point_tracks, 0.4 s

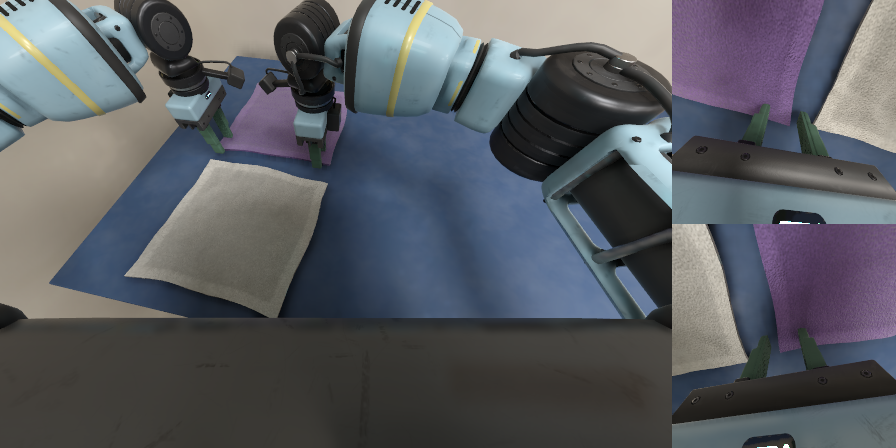R -37 -151 485, 0 45 89, 16 -88 44, 39. L -256 -190 505, 1 45 89, -16 88 -45, 39. Base. Head 0 61. Camera 374, 0 -48 -88
0: (313.2, 101.1, 0.378)
1: (315.3, 163.4, 0.472)
2: (320.5, 143.1, 0.498)
10: (190.4, 85.7, 0.398)
11: (216.1, 148.5, 0.492)
12: (226.3, 129.8, 0.518)
base: (0.000, 0.000, 0.000)
head: (0.001, 1.066)

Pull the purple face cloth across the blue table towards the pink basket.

0: (313.8, 107.4, 0.387)
1: (315.6, 167.2, 0.481)
2: (320.8, 147.1, 0.508)
10: (193.9, 92.0, 0.408)
11: (218.4, 152.4, 0.502)
12: (228.3, 133.9, 0.528)
